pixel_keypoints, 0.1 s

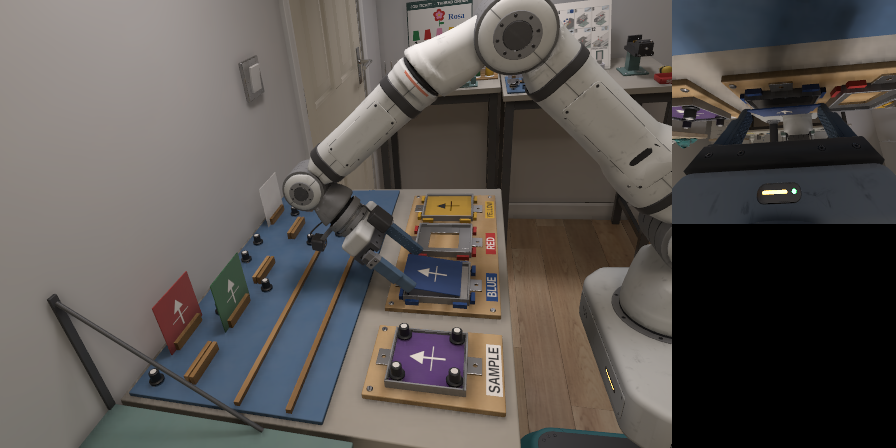R 129 71 788, 79 61 11, 26 -50 83, 95. Base. Camera 506, -13 -86 -48

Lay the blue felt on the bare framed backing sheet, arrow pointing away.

R523502500574593503582538498 B500500500
